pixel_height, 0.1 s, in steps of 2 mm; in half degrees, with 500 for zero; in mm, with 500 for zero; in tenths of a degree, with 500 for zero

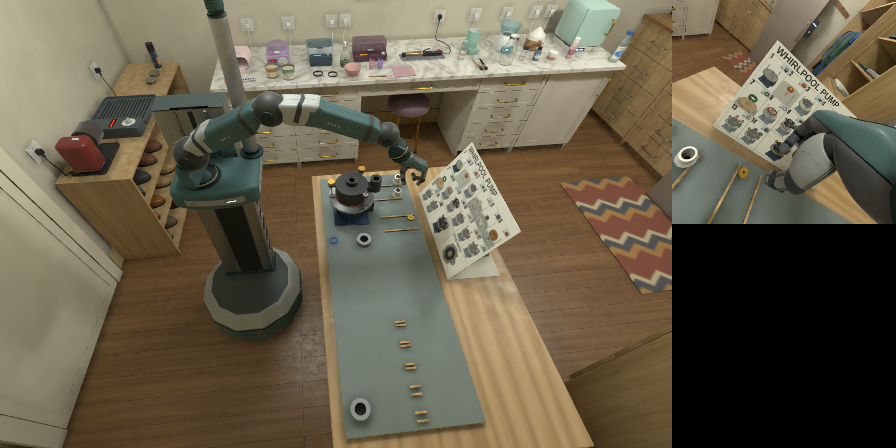R 265 829 855, -1 100 0, 100 1 -5, 21, tips 15 22 125, 15 72 126, 6 44 74. Base. Camera 1921, 0 78 63, 100 0 0

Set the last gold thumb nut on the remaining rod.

R416192525499501499499t500500500i500500500m500500500 B500500500
